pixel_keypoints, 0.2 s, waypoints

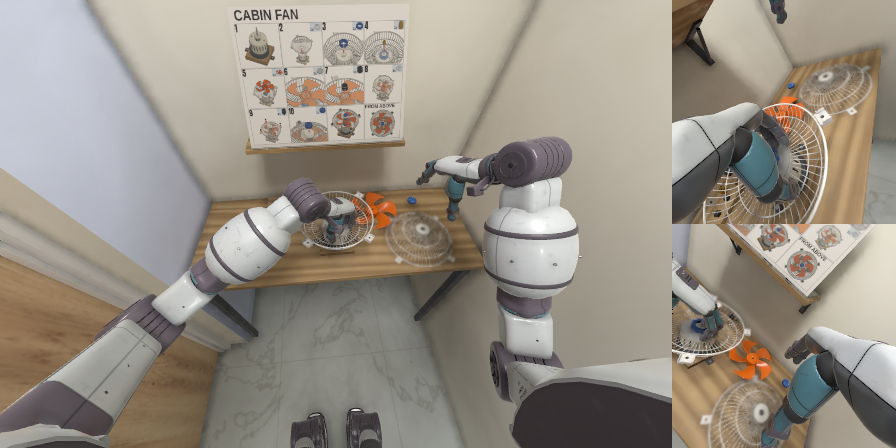R 290 -79 645, 1 53 85, -37 -79 50, 119, tips 21 -14 152, 30 130 154, 6 130 155. L 16 22 755, 0 63 78, -60 62 -50, 65, tips 21 -16 153, 34 -98 154, 10 -104 155. Base. Head -5 51. Camera 731, 0 -63 -78

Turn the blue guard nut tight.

R617411501614485500585433500t500500500i500500500m500500500 L509461531502507531514487524t500500500i500498500m499509499 B500500500 E500500
